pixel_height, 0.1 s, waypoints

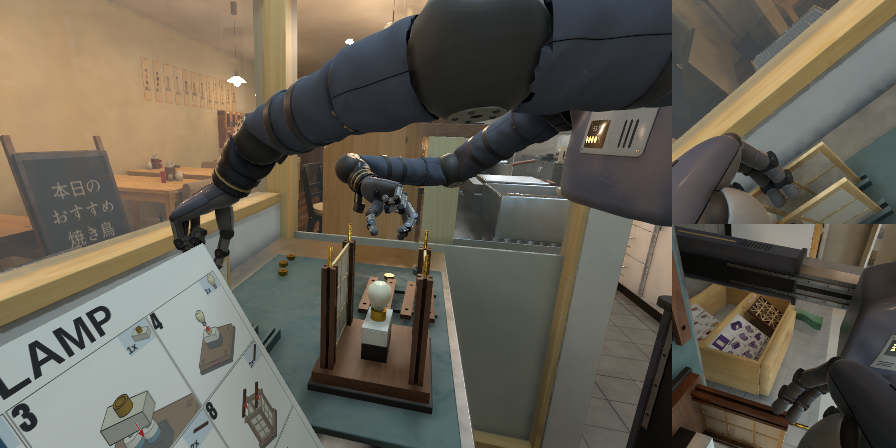R 108 182 678, -16 49 -86, 98 -3 -21, 36, tips 15 21 124, 24 72 125, 6 73 125, -10 40 66, -21 39 59. L -202 200 539, 0 100 0, 97 0 -24, 15, tips 15 -32 124, 24 -62 125, 7 -63 125, -10 -40 66, -21 -39 59. Base. Camera 380, 1 24 97, 100 -2 0

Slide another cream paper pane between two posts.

R387230198501500501501t500500500i500500500m500500500r500500500l500500500 L209263172500500500502t500502500i500499500m500501500r500500501l500500500 B501500500
